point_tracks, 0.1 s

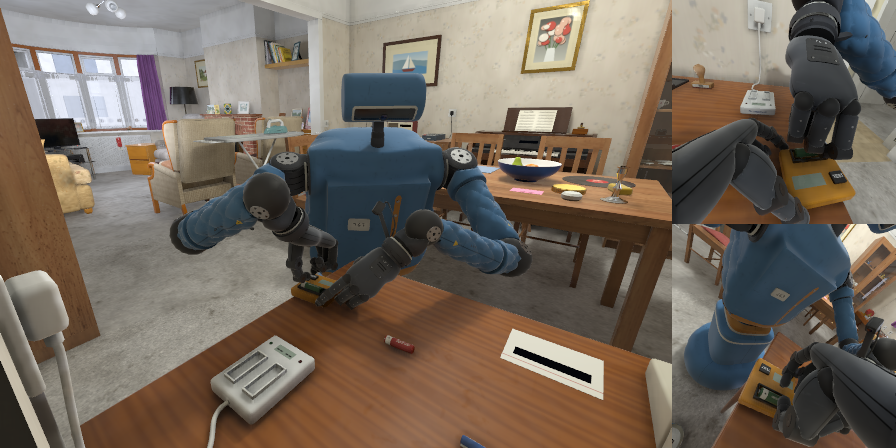R -48 109 645, 0 94 34, 68 -25 69, 3, tips 17 32 107, 25 60 109, 6 44 75, -13 40 66. L -2 142 653, -58 57 58, 47 -35 81, 53, tips 16 3 124, 27 -88 125, 6 -44 67, -13 -41 59. Camera 1108, -1 -94 -33
0: (309.5, 220.7, 0.605)
1: (307.0, 279.1, 0.637)
2: (315.5, 274.8, 0.653)
3: (0.017, 0.032, 0.107)
4: (0.025, 0.060, 0.109)
5: (0.006, 0.044, 0.075)
6: (-0.013, 0.040, 0.066)
10: (372.3, 263.2, 0.583)
11: (342.2, 283.6, 0.683)
12: (325.3, 302.2, 0.624)
13: (0.016, 0.003, 0.124)
14: (0.027, -0.088, 0.125)
15: (0.006, -0.044, 0.067)
16: (-0.013, -0.041, 0.059)

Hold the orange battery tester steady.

0: (309.8, 225.1, 0.610)
1: (307.3, 282.8, 0.642)
2: (315.8, 278.5, 0.659)
3: (0.018, 0.032, 0.107)
4: (0.026, 0.060, 0.109)
6: (-0.013, 0.040, 0.067)
10: (372.3, 263.3, 0.583)
11: (340.5, 285.5, 0.676)
12: (327.2, 300.3, 0.630)
13: (0.017, -0.012, 0.126)
14: (0.026, -0.074, 0.125)
15: (0.006, -0.044, 0.064)
16: (-0.013, -0.041, 0.057)
